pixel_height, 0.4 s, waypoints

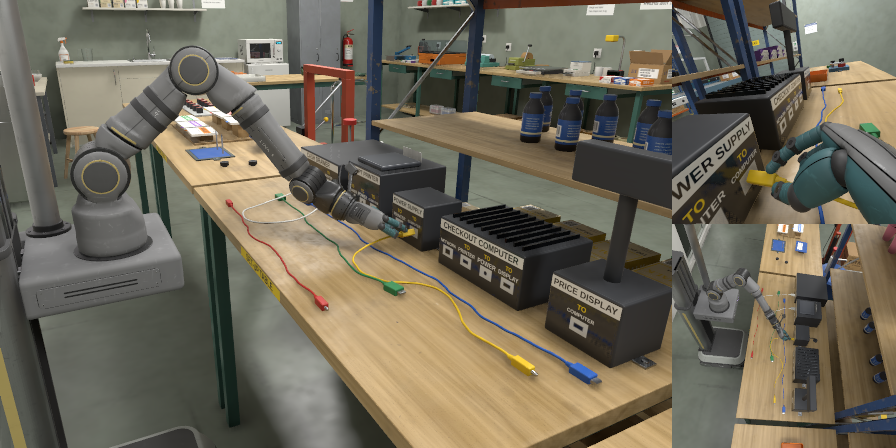R 133 404 1028, 76 57 31, 40 -3 -92, 0, tips 6 33 103, 22 45 104, 5 37 55. Base. Camera 444, 0 35 94, 100 0 0

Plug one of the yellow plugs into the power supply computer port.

R401231039500499500500t508516494i494484492m500500499 B500500500
